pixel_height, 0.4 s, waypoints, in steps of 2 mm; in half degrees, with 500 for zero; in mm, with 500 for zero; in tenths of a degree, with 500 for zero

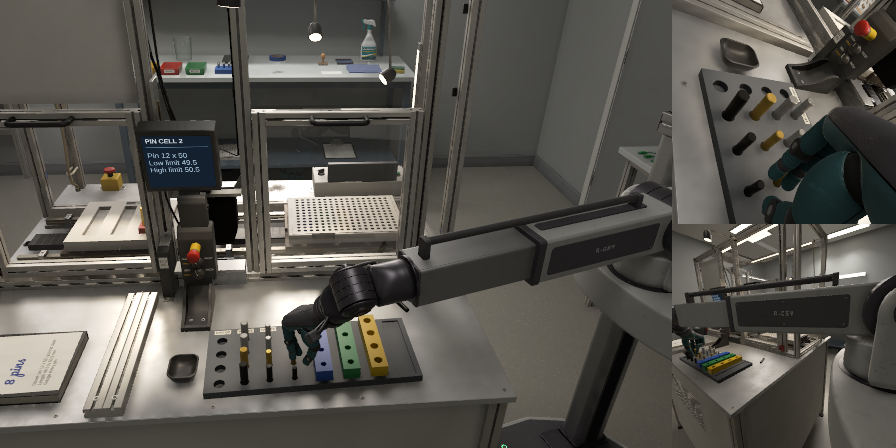R -52 743 802, 1 100 0, -77 0 64, 13, tips 15 34 122, 23 62 123, 6 61 123, -9 31 79, -18 32 71. Base. Camera 1718, 1 49 87, 100 -2 0

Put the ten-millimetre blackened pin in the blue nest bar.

R293359480500500501501t500500500i500500500m500501500r500500499l501501500 B500500500
